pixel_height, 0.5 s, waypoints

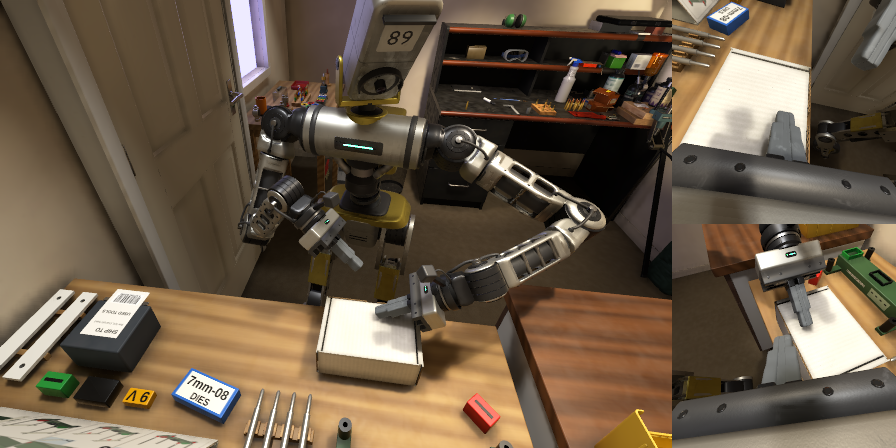R 53 489 495, 72 57 -39, -36 -17 -92, 0. L 107 551 420, -81 57 11, 13 0 99, 0. Base. Camera 641, 1 61 79, 100 -2 0

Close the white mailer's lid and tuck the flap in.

R355263153500500500500 L382304110500500500500 B500500500
